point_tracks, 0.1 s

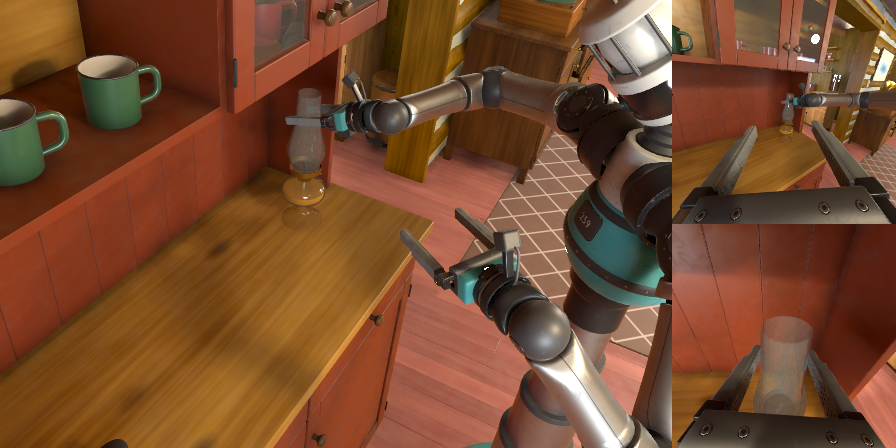R -74 -240 1408, -80 -12 58, 57 -45 69, 65. L 143 5 924, -42 -52 74, 90 -34 27, 80. Camera 949, 8 -79 -61
0: (345.7, 114.9, 1.338)
1: (289.1, 120.0, 1.379)
2: (312.6, 107.3, 1.437)
10: (483.6, 274.9, 0.835)
11: (463.6, 214.4, 0.938)
12: (403.9, 238.4, 0.911)

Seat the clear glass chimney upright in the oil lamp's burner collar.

0: (346.0, 114.7, 1.338)
1: (287.4, 121.5, 1.374)
2: (314.9, 106.7, 1.443)
10: (483.1, 274.7, 0.836)
11: (463.2, 214.2, 0.938)
12: (403.4, 238.3, 0.911)
